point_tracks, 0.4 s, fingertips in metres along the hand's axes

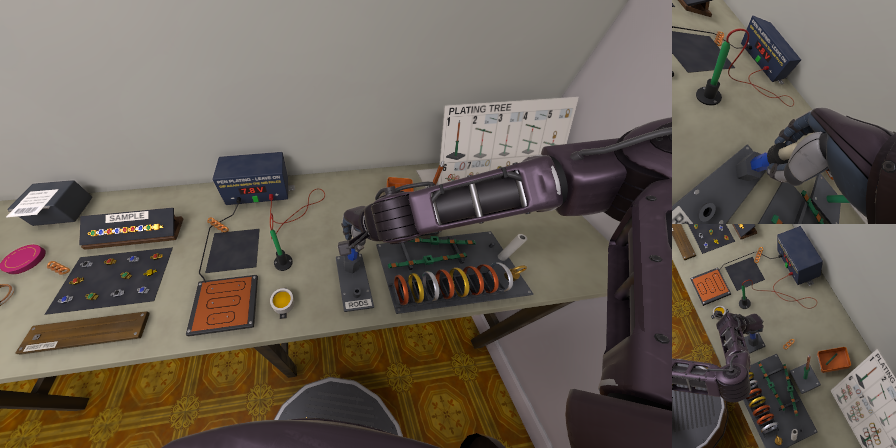R 40 37 532, 0 64 77, -36 -72 59, 24, tips 12 20 105, 20 56 106, 6 57 106, -8 34 55, -18 33 50. Base. Head 7 51. Camera 561, 0 -63 -78
0: (356.7, 201.3, 0.439)
1: (357.2, 247.4, 0.518)
2: (349.0, 232.2, 0.545)
3 thumb: (0.012, 0.020, 0.105)
4 index: (0.020, 0.056, 0.106)
5 middle: (0.006, 0.057, 0.106)
6 ring: (-0.008, 0.034, 0.055)
7 little: (-0.018, 0.033, 0.050)
base: (0.000, 0.000, 0.000)
head: (0.129, 0.887)

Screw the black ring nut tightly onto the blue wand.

0: (356.0, 201.5, 0.440)
1: (349.6, 243.7, 0.526)
2: (355.7, 235.8, 0.539)
3 thumb: (0.014, 0.037, 0.100)
4 index: (0.019, 0.048, 0.103)
5 middle: (0.005, 0.048, 0.103)
6 ring: (-0.008, 0.034, 0.052)
7 little: (-0.017, 0.033, 0.048)
